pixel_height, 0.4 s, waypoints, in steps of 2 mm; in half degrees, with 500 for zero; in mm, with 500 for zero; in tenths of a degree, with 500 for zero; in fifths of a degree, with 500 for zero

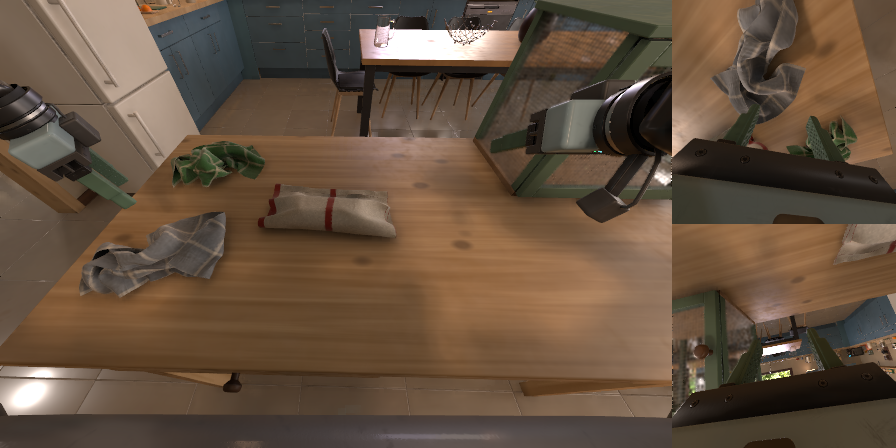R 287 185 313, -1 64 76, -100 0 -1, 63. L -370 256 294, 15 98 12, -64 1 77, 66. Base. Head 0 50. Camera 1193, 0 77 64, 100 0 0

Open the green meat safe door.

R522144504500500500500 L120188469500501500500 B493447501
